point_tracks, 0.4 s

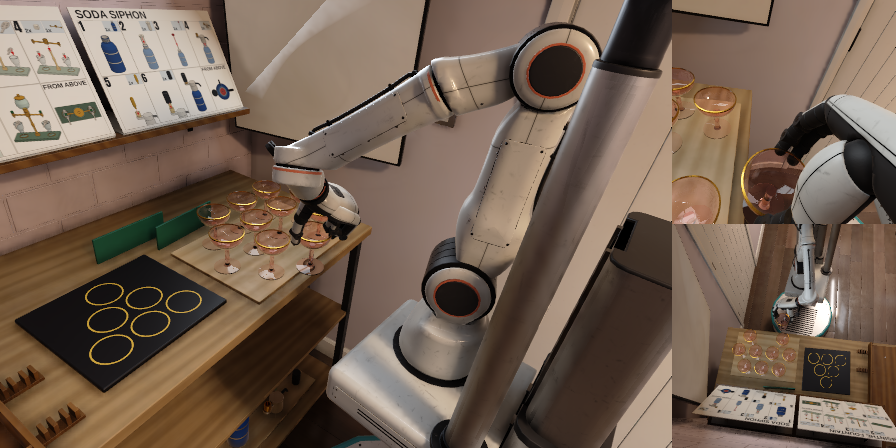R -46 21 996, -30 65 70, 81 -21 54, 78, tips 21 12 177, 34 112 178, 9 109 178, -14 60 80, -31 59 72. Base. Camera 699, 11 -86 -50
0: (330.2, 197.2, 0.913)
1: (298.2, 236.5, 0.970)
2: (332.3, 227.4, 1.023)
3: (0.021, 0.012, 0.177)
4: (0.034, 0.112, 0.178)
5: (0.009, 0.109, 0.178)
6: (-0.014, 0.060, 0.080)
7: (-0.031, 0.059, 0.072)
base: (0.000, 0.000, 0.000)

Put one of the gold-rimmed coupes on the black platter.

0: (297.8, 207.1, 0.852)
1: (268.1, 251.7, 0.901)
2: (295.4, 238.5, 0.958)
3: (0.022, 0.025, 0.176)
4: (0.033, 0.105, 0.177)
5: (0.008, 0.103, 0.176)
6: (-0.014, 0.061, 0.080)
7: (-0.030, 0.059, 0.072)
